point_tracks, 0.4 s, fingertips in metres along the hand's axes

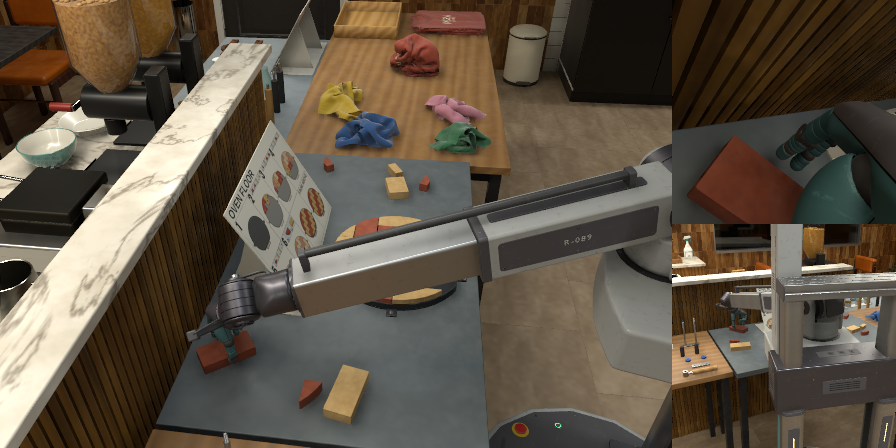R -227 243 1213, 2 81 59, -47 -51 72, 67, tips 15 7 122, 24 88 123, 6 88 123, -9 31 78, -18 32 70. Base. Camera 1745, -2 -81 -59
0: (215.5, 299.2, 1.143)
1: (230.9, 356.7, 1.182)
2: (216.7, 328.8, 1.244)
3 thumb: (0.015, 0.007, 0.122)
4 index: (0.024, 0.088, 0.123)
5 middle: (0.006, 0.088, 0.123)
6 ring: (-0.009, 0.031, 0.078)
7 little: (-0.018, 0.032, 0.070)
base: (0.000, 0.000, 0.000)

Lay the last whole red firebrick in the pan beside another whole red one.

0: (216.4, 304.2, 1.150)
1: (229.9, 357.7, 1.197)
2: (219.1, 336.4, 1.245)
3 thumb: (0.015, 0.018, 0.122)
4 index: (0.024, 0.076, 0.123)
5 middle: (0.006, 0.076, 0.123)
7 little: (-0.018, 0.032, 0.071)
